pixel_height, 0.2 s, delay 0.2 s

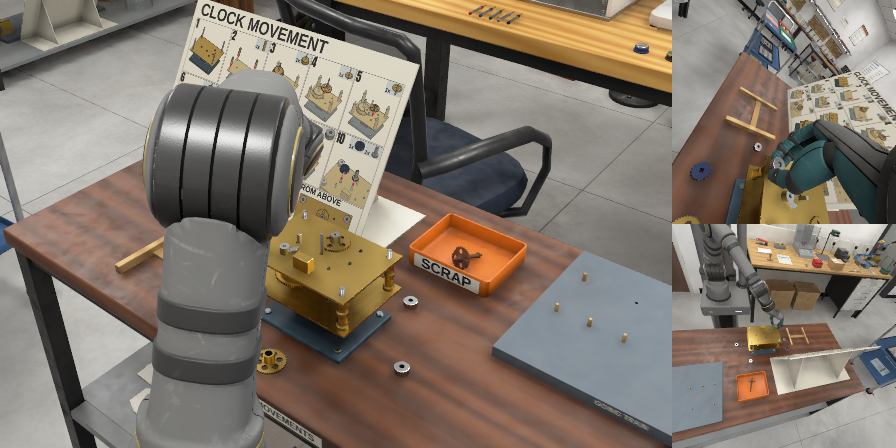R -103 584 799, 1 100 -1, -37 2 93, 10, tips 12 28 104, 21 50 105, 5 51 106. Base. Camera 702, 0 57 82, 100 1 0

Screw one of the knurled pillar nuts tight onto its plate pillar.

R253241119501576500490t503511497i498492497m500492497 B500500500
